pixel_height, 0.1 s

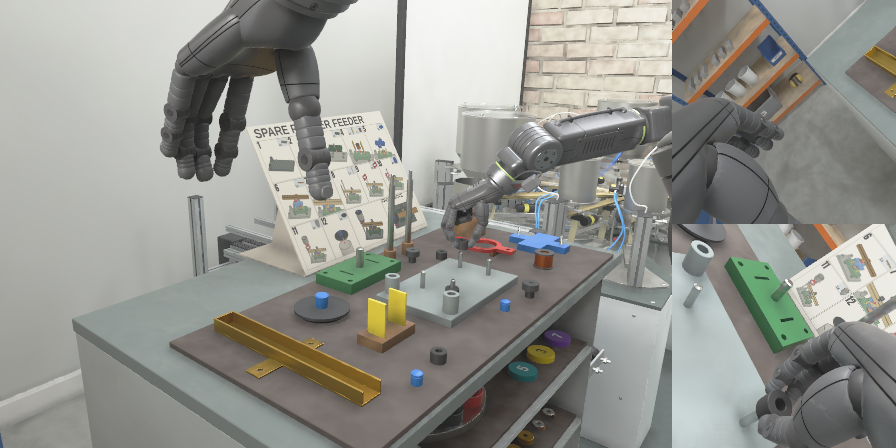R 229 322 962, -6 100 1, -98 -6 20, 13, tips 12 27 104, 20 52 105, 4 52 105, -9 35 47, -18 35 43. L -47 72 355, 0 100 0, 75 0 -67, 81, tips 13 10 103, 18 -89 104, 3 -90 105, -11 -90 102, -24 -88 86. Base. Camera 397, 0 29 96, 100 0 0

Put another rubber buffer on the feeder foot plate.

R462242070499500499488t501521492i498489497m500490496r500500500l500500500 L262171324500500500500 B500500500
